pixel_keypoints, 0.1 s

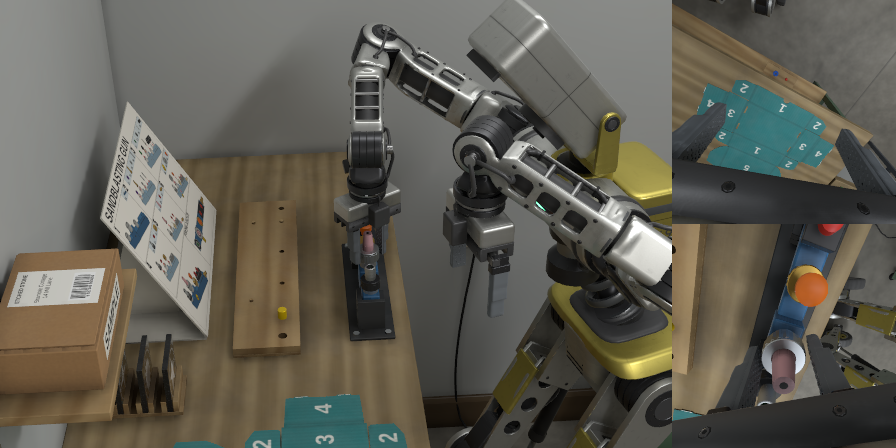R 57 48 1993, 3 83 55, 83 -33 45, 45. L 188 78 1499, 3 84 55, 32 51 -80, 110. Camera 1244, -3 -84 -55

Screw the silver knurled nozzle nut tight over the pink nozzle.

R530454500523553495540525504 L642472500
